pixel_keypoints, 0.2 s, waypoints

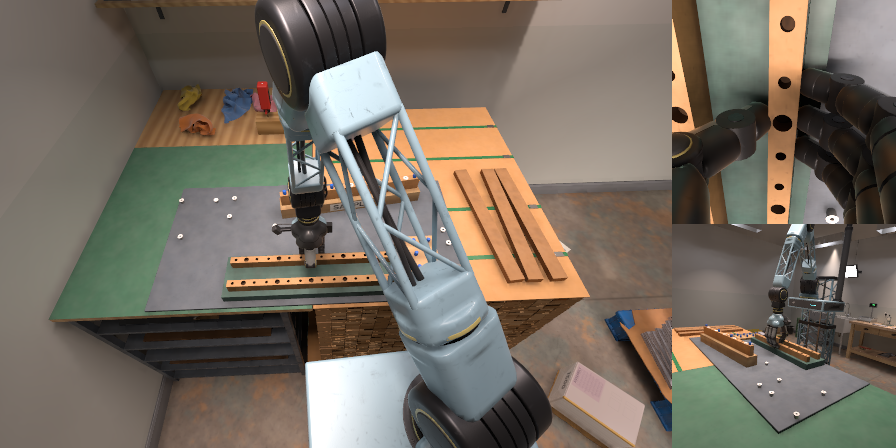R -76 101 1015, -1 66 75, -4 -75 66, 15, tips 0 -21 175, 30 18 178, 0 18 179, -30 18 178. Camera 939, 0 -60 -80

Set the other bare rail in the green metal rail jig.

R473510500475556497475539503t500499500i500501500m500501500r500501500
